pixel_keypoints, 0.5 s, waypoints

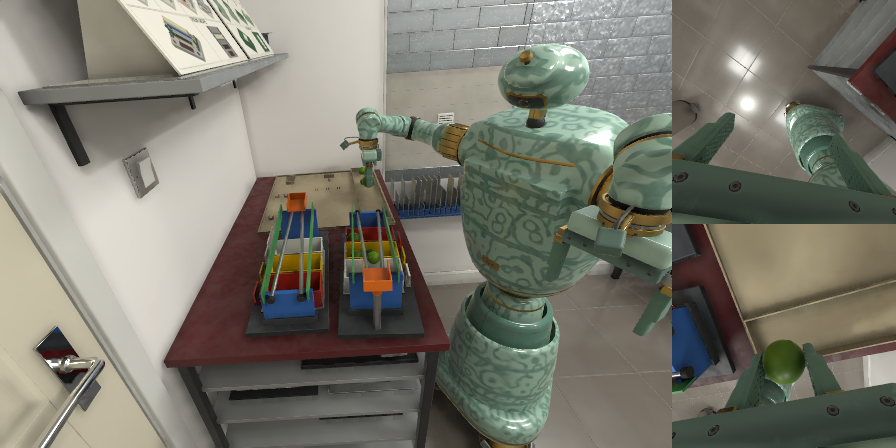R 119 -156 1153, 6 89 45, 1 -45 89, 44. L 372 105 457, 5 87 50, -43 -43 79, 110. Base. Camera 592, -6 -86 -50

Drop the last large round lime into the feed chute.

R533400314534462317533454318 L788501499712571499809654500 B500500500
